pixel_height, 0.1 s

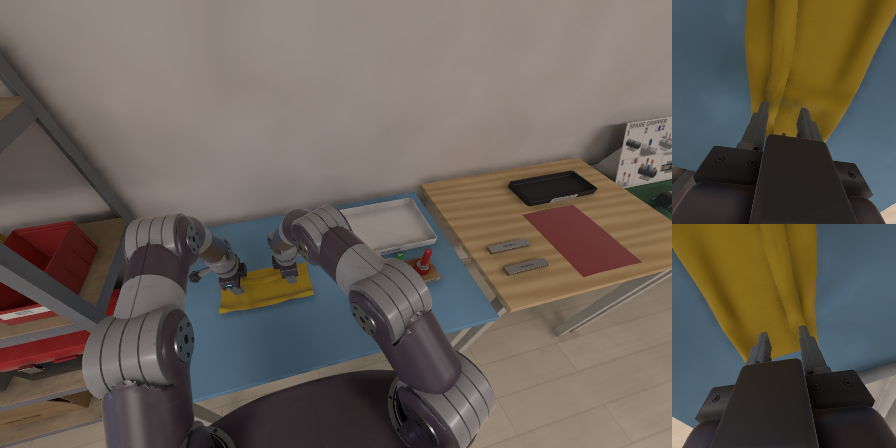R -149 785 493, -3 99 15, -19 -15 97, 42. L -319 791 455, -3 99 14, 20 15 -97, 42. Base. Camera 827, 0 74 67, 100 0 0

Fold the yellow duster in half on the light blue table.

R289270037505500501500 L239279032504500500500 B500500500
